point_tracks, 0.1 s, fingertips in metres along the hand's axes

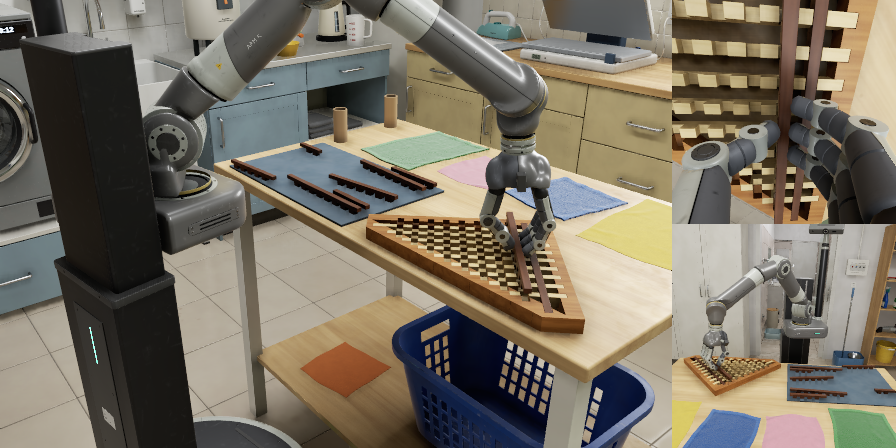R 340 28 1236, 11 91 40, 98 -4 -17, 8, tips 0 -16 175, 30 15 178, 0 15 178, -30 15 178. Base. Camera 612, -2 -91 -42
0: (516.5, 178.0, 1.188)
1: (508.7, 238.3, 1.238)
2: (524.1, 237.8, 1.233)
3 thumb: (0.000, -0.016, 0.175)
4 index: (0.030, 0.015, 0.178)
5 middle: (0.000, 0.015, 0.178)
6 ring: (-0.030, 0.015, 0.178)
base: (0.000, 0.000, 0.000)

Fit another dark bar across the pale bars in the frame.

0: (515.6, 179.8, 1.189)
1: (510.3, 239.8, 1.239)
2: (521.3, 239.4, 1.235)
3 thumb: (0.000, -0.004, 0.170)
4 index: (0.030, 0.007, 0.175)
5 middle: (0.000, 0.008, 0.175)
6 ring: (-0.030, 0.008, 0.176)
